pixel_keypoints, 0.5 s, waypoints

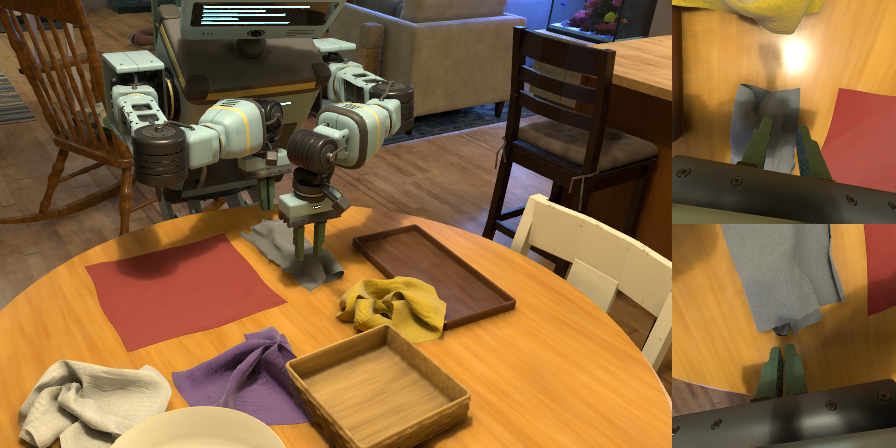R -158 -44 1519, 1 93 37, -86 20 -46, 5. L -54 53 1290, -5 89 46, -86 19 -47, 30. Base. Camera 717, 5 -88 -47

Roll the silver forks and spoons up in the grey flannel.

R428408507434481506427483508 L457469507444554508467546508 B500500500
